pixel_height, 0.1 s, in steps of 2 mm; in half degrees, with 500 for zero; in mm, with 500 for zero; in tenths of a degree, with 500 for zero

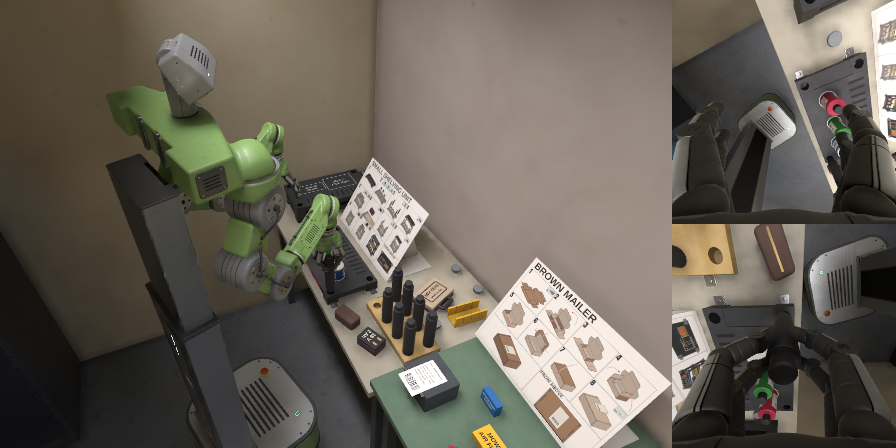R -56 1119 1189, 1 100 2, -92 2 -39, 10, tips 19 -14 146, 18 13 146, -18 15 146, -18 -16 146. L -250 1022 1497, 0 100 0, 100 0 -2, 126, tips 18 74 147, 18 -74 147, -18 -74 147, -18 74 147. Base. Camera 2022, -2 62 78, 100 3 0

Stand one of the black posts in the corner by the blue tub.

R328265447500500500490t499504498i501492497m501491497r501511496 B500500500
